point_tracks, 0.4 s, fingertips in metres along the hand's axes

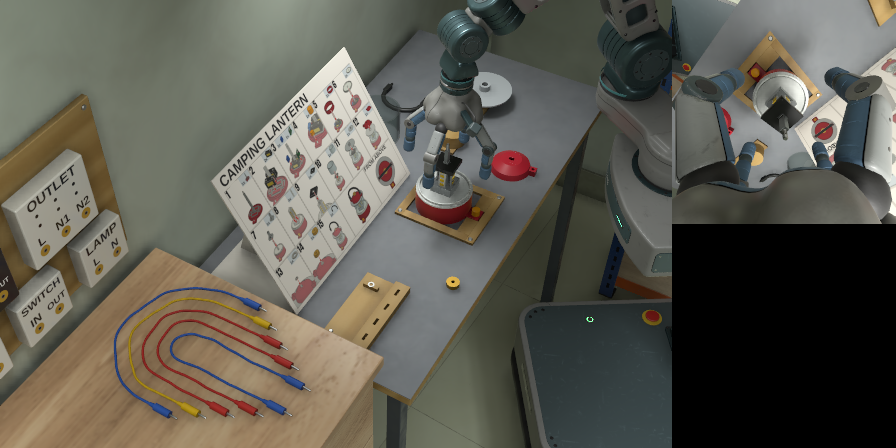R 208 -125 1814, -2 74 67, -86 -35 36, 136, tips 0 -77 158, 78 0 158, 0 78 158, -78 0 158. Base. Camera 1370, -3 -68 -73
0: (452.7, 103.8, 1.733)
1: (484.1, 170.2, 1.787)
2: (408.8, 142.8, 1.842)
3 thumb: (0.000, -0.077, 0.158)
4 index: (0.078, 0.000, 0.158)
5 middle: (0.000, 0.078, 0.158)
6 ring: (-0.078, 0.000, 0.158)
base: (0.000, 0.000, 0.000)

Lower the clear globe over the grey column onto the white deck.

0: (453.1, 97.2, 1.722)
1: (478.7, 161.9, 1.780)
2: (415.0, 139.0, 1.827)
3 thumb: (0.000, -0.066, 0.158)
4 index: (0.063, 0.000, 0.158)
5 middle: (0.000, 0.066, 0.158)
6 ring: (-0.064, 0.000, 0.158)
